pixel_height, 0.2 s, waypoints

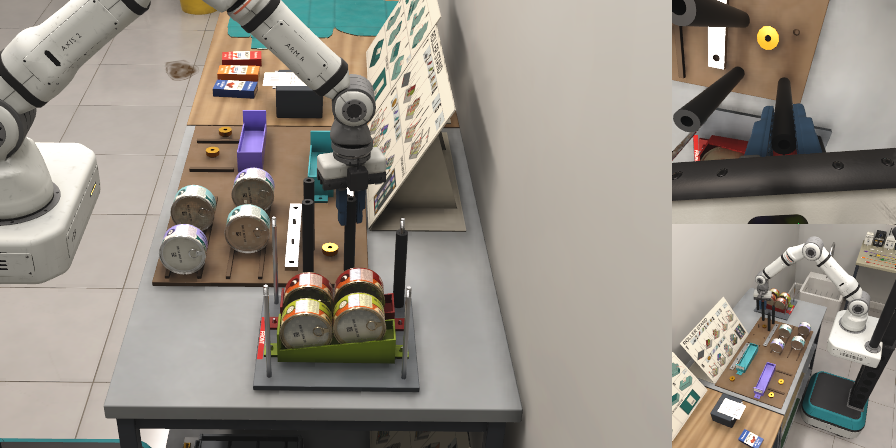R 32 913 1456, -1 100 0, 96 1 29, 18. Base. Camera 1044, 0 54 84, 100 -1 0

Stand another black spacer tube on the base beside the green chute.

R350196172500500500494 B500500500
